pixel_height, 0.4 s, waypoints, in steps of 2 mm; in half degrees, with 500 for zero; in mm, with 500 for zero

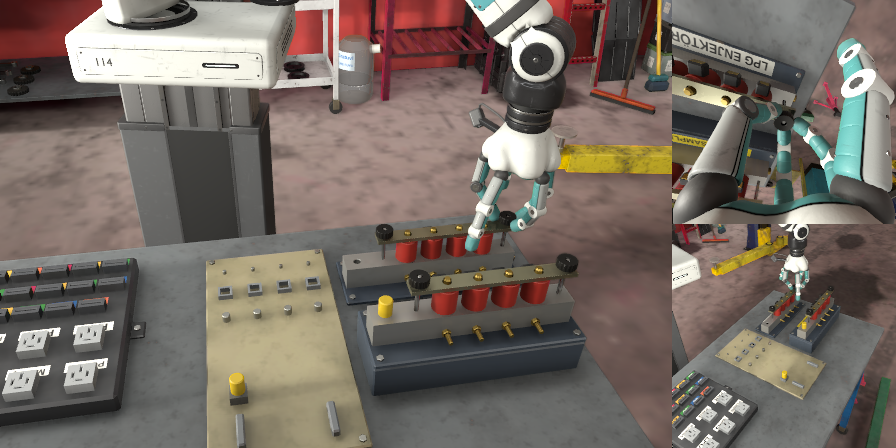R 258 518 752, 0 100 0, 90 0 -44, 20, tips 0 -18 146, 89 -29 145, 11 15 146, -10 15 146, -90 -29 145. Camera 1477, 0 58 82, 100 -1 0

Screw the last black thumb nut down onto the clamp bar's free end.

R507214480500599499485t500509495i500500500m493494496r505491495l500500500
